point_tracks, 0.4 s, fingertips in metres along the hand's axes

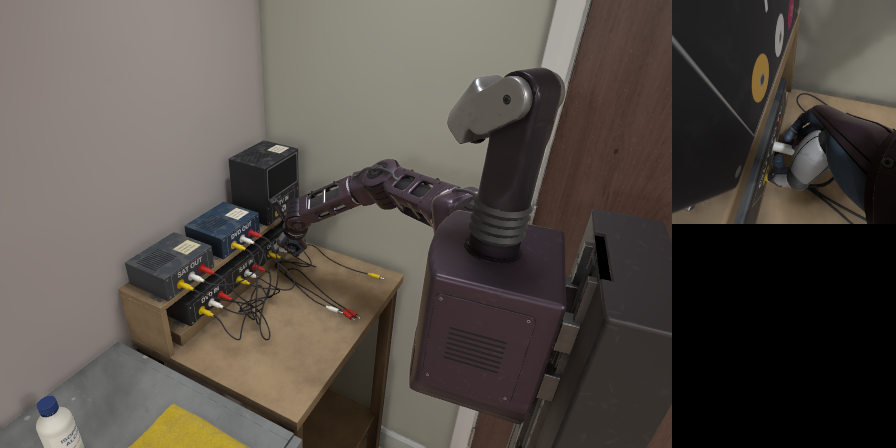R -159 76 1359, -64 65 42, 54 -2 84, 12, tips 15 22 91, 14 57 92, 6 37 61, -9 33 56, -18 33 49. Base. Camera 1619, 3 -86 -51
0: (304.3, 222.6, 1.308)
1: (274.5, 250.7, 1.345)
2: (281.8, 249.9, 1.372)
3 thumb: (0.015, 0.022, 0.091)
4 index: (0.014, 0.057, 0.092)
5 middle: (0.006, 0.037, 0.061)
6 ring: (-0.009, 0.033, 0.056)
7 little: (-0.018, 0.033, 0.049)
base: (0.000, 0.000, 0.000)

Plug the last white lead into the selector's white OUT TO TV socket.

0: (313.7, 216.4, 1.306)
1: (284.5, 248.3, 1.329)
2: (289.7, 246.8, 1.358)
3 thumb: (0.014, 0.023, 0.091)
4 index: (0.014, 0.056, 0.092)
5 middle: (0.005, 0.036, 0.063)
6 ring: (-0.009, 0.033, 0.057)
7 little: (-0.018, 0.033, 0.050)
